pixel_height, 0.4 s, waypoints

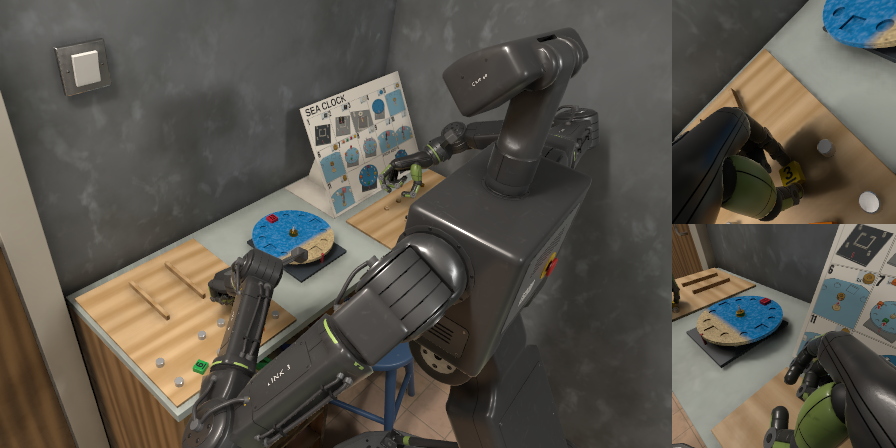R 226 768 1135, -23 76 -60, -96 -9 26, 13, tips 17 27 107, 17 67 108, 6 43 74, -10 40 66, -21 39 60. L -126 839 781, 0 100 1, 63 0 -77, 8, tips 15 -31 125, 15 -65 126, 6 -43 74, -10 -40 66, -21 -39 59. Base. Camera 864, 6 61 79, 100 -9 0

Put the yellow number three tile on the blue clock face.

R394195096500500500501t500500500i501500500m499500500r500500500l500500500 L238298046500500500492t501485496i502514496m500500495r500500495l501499496 B500500500
